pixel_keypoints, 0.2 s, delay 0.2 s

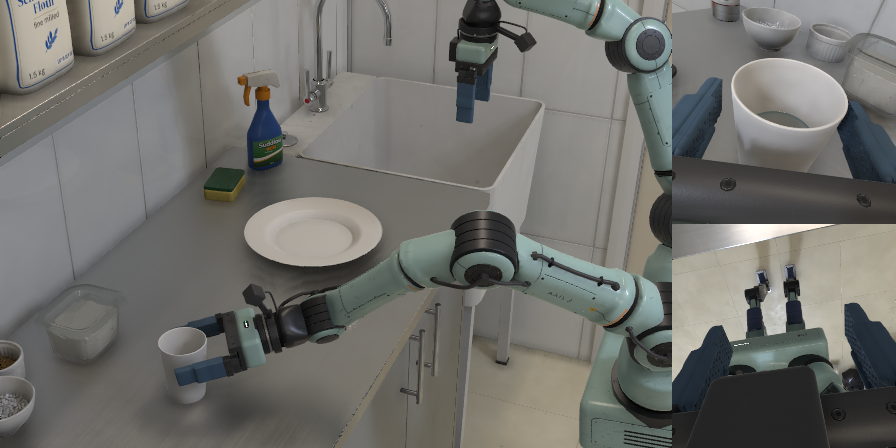R 241 -210 1819, 0 87 50, 39 -46 80, 94. L -237 202 1595, -97 25 -8, -20 -48 85, 94. Camera 1037, 0 -87 -49

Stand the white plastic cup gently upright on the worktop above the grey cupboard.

R640223500 L413666499336664499340729499
